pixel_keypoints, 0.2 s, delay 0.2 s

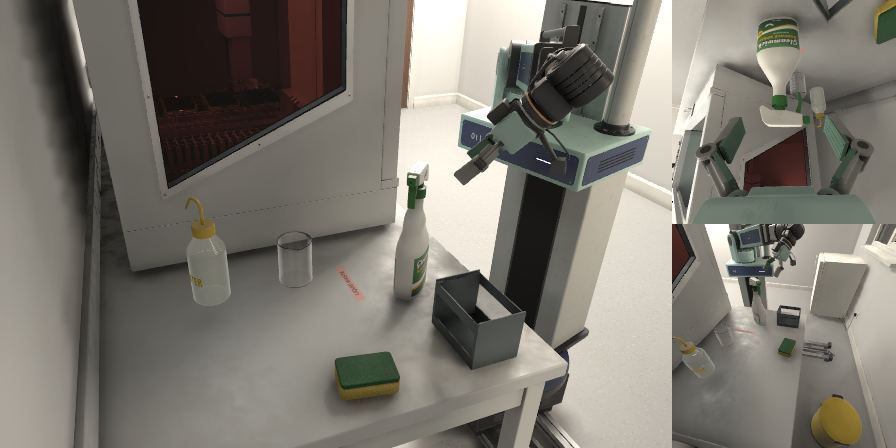R 224 -97 934, -60 54 59, -40 44 -81, 96. Camera 646, 0 -88 -48

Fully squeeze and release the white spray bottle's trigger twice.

done
